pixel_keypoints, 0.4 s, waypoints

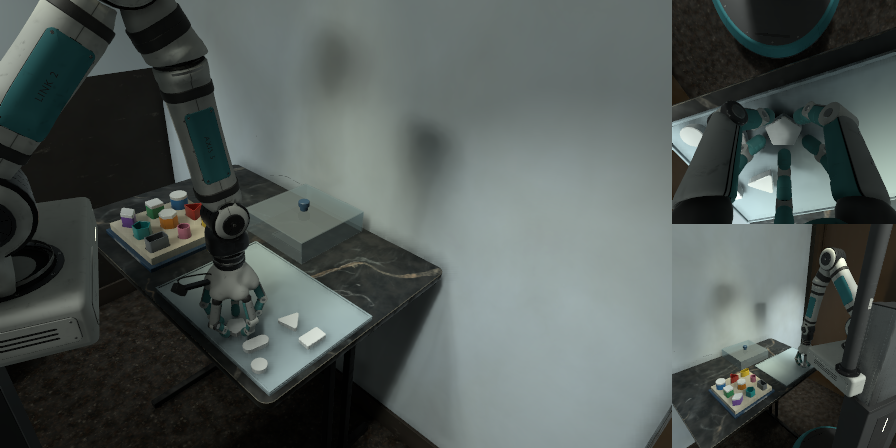R -207 200 956, -4 86 52, 43 -45 78, 47, tips 0 -32 147, 30 -10 146, 19 26 146, -18 26 146, -30 -10 146. Base. Camera 1455, 4 -86 -51

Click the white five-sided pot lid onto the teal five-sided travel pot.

R395580505391662510408637500t500508500i495501500m496494500r503496500l506502500 B500500500
